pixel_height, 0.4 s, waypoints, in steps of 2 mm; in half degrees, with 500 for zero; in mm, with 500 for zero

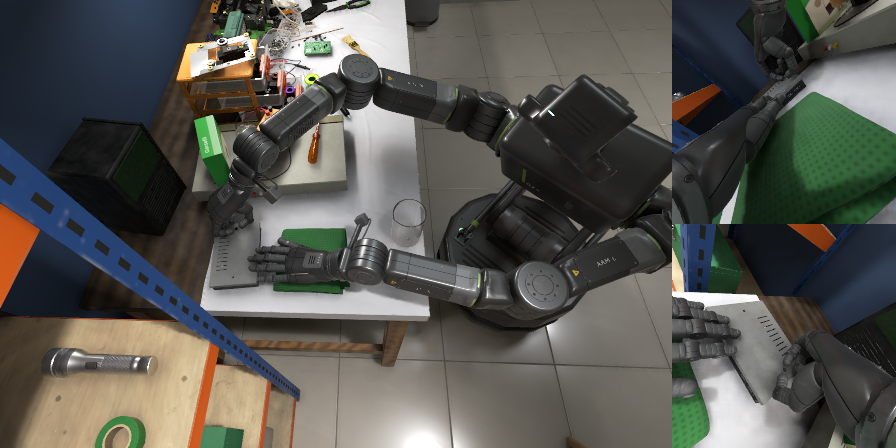R -288 754 439, -3 100 -3, -84 -5 -54, 5, tips 18 32 106, 18 61 108, 6 43 74, -10 40 66, -21 39 60. L -149 801 350, -37 93 7, 91 38 -18, 30, tips 56 -104 75, 27 -143 97, 4 -153 101, -18 -145 98, -39 -121 88. Camera 1530, -6 86 51, 100 7 0

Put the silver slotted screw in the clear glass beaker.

R236230387500500500495t500503500i501493500m500500500r500500500l500500500 L295270364500500499499t500500499i500500500m501503504r500501501l500498497
